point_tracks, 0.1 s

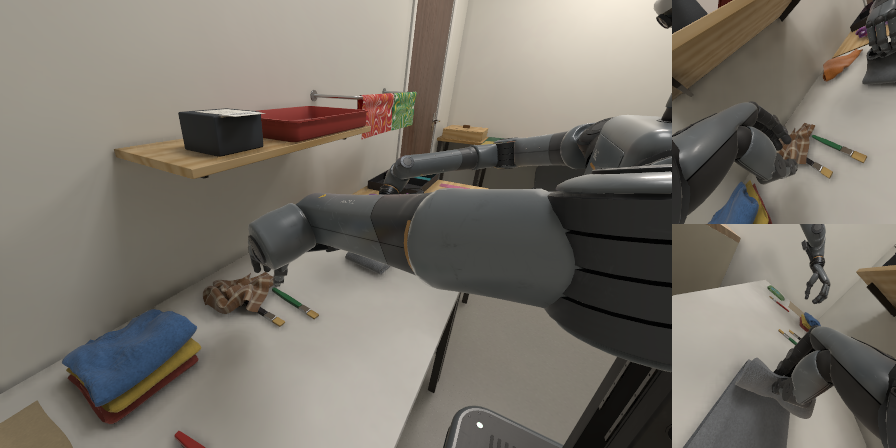R 126 42 939, -17 96 23, -56 9 -82, 1, tips 17 30 123, 24 48 124, 6 47 125, -13 48 121. L -125 98 611, -12 76 63, 38 62 -68, 24, tips 17 -26 124, 25 -67 124, 6 -67 125, -14 -67 121. Base. Camera 1317, 2 -90 -43
0: (383.2, 199.0, 0.912)
1: (376.7, 236.0, 0.947)
2: (373.6, 236.9, 0.930)
3: (0.017, 0.030, 0.123)
4: (0.024, 0.048, 0.124)
5: (0.006, 0.047, 0.125)
6: (-0.013, 0.048, 0.121)
10: (273.3, 226.7, 0.535)
11: (276.5, 279.3, 0.596)
12: (271.3, 263.4, 0.626)
13: (0.017, -0.026, 0.124)
14: (0.025, -0.067, 0.124)
15: (0.006, -0.067, 0.125)
16: (-0.014, -0.067, 0.121)
base: (0.000, 0.000, 0.000)

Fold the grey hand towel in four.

0: (387.0, 200.2, 0.937)
1: (379.5, 236.6, 0.967)
2: (376.8, 237.1, 0.950)
3: (0.023, 0.070, 0.103)
4: (0.021, 0.024, 0.110)
5: (0.006, 0.035, 0.117)
10: (273.1, 226.8, 0.535)
11: (276.5, 279.6, 0.596)
12: (271.2, 263.5, 0.626)
13: (0.017, -0.026, 0.123)
14: (0.025, -0.067, 0.125)
15: (0.006, -0.068, 0.125)
